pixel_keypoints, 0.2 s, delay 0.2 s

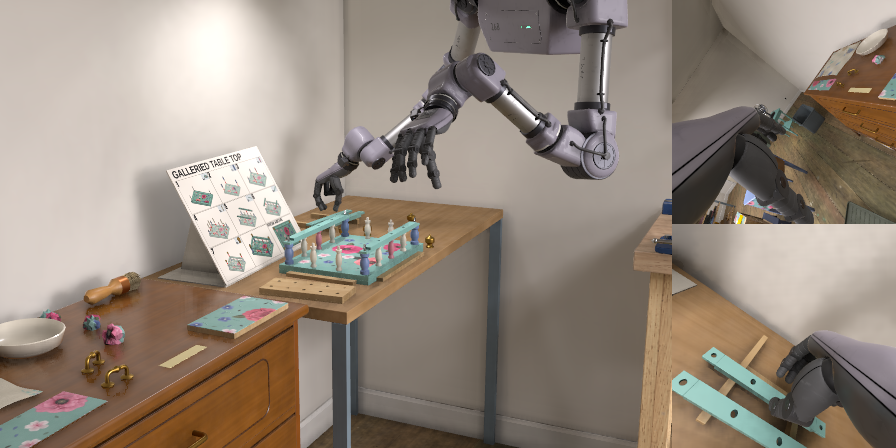R -21 -52 2599, 3 98 22, -85 -9 53, 29, tips 15 25 124, 22 69 125, 5 69 125, -11 40 66, -27 37 59. L 150 -82 1599, 3 99 -13, 66 8 75, 96, tips 15 12 123, 26 -105 124, 5 -106 125, -16 -106 122, -40 -102 103. Base. Camera 604, -1 -97 -23

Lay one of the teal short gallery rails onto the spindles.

R491418500500479500484476501t500500500i500500500m500500500r500500500l500500499 L578336500 B500500500
